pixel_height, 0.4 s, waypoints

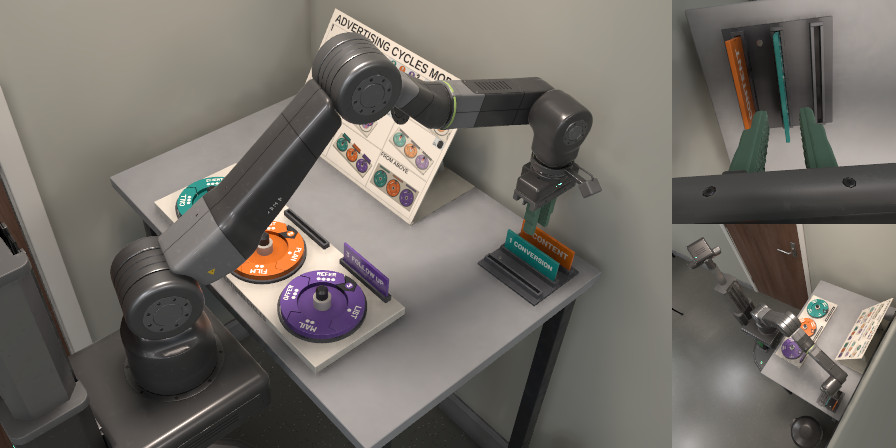R 359 923 993, 0 100 0, -79 0 -62, 26. Base. Camera 1040, 0 68 73, 100 0 0

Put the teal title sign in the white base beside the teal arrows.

R529246053500497500500 B500500500
